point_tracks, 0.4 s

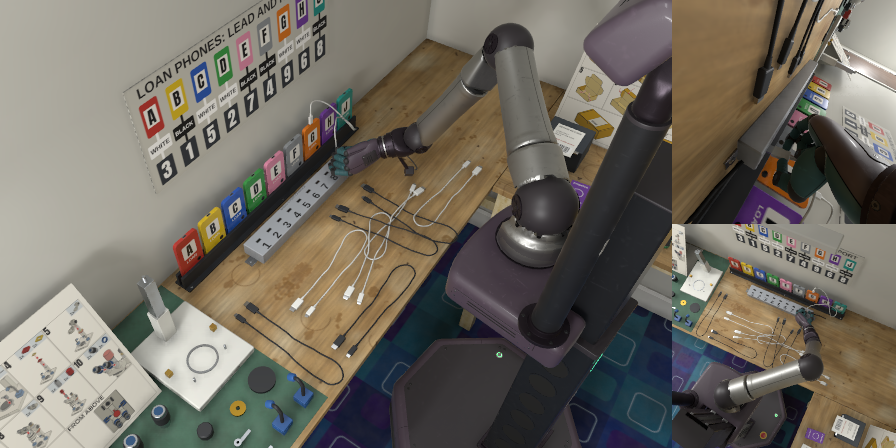R -10 -177 1604, -78 -24 58, -55 70 -45, 4, tips 18 33 107, 19 59 108, 7 44 65, -10 43 57, -22 41 52. Base. Camera 1168, 0 -65 -76
0: (367.9, 164.6, 1.534)
1: (333.9, 153.5, 1.609)
2: (328.9, 159.4, 1.599)
3: (0.018, 0.033, 0.107)
4: (0.019, 0.059, 0.108)
5: (0.007, 0.044, 0.065)
6: (-0.010, 0.043, 0.057)
7: (-0.022, 0.041, 0.052)
base: (0.000, 0.000, 0.000)

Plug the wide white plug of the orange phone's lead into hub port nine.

0: (368.8, 163.9, 1.538)
1: (334.0, 154.1, 1.612)
2: (329.9, 158.7, 1.602)
3: (0.018, 0.038, 0.104)
4: (0.020, 0.054, 0.105)
5: (0.007, 0.045, 0.064)
6: (-0.010, 0.042, 0.057)
7: (-0.021, 0.041, 0.052)
